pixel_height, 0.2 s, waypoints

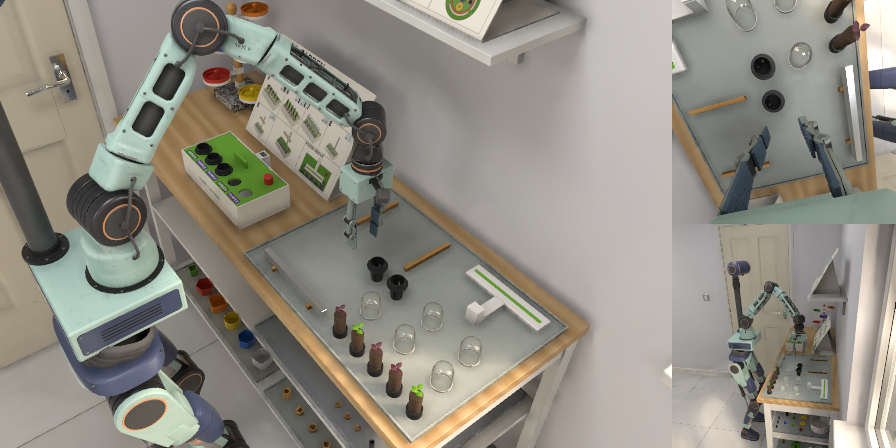R 58 936 1010, -1 100 0, -81 -1 -59, 52. Base. Camera 1058, 0 67 74, 100 0 0

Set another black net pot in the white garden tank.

R375241115500500499500 B500500500
